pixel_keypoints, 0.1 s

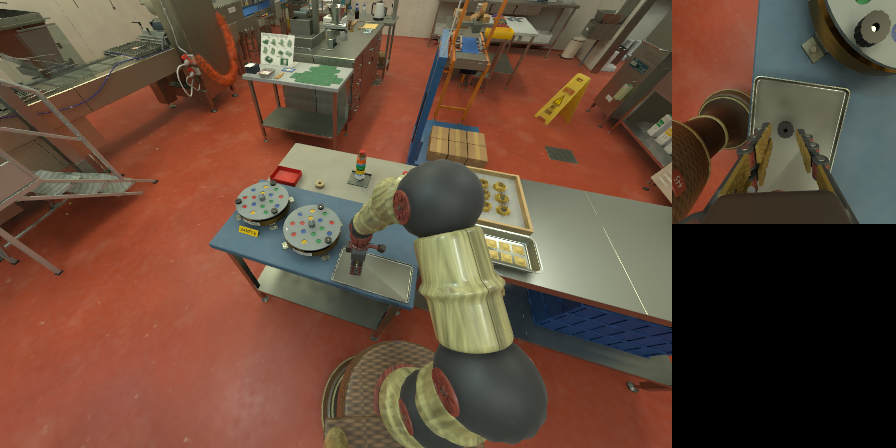R 84 175 935, 0 61 79, 14 -79 60, 39. Camera 1764, 0 -62 -79

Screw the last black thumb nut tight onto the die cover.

R521541511518573510519554510
